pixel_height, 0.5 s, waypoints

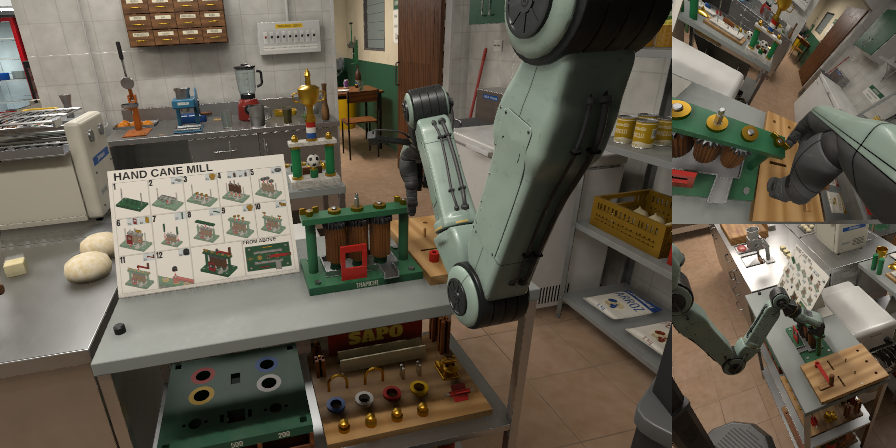R 152 357 953, 0 100 1, 13 -1 99, 35, tips 19 22 148, 18 99 150, 8 53 88, -13 48 78. Camera 515, -2 39 92, 100 5 0

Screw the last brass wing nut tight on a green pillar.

R412198161498501499479t500500500i505458490m500500500r500500500
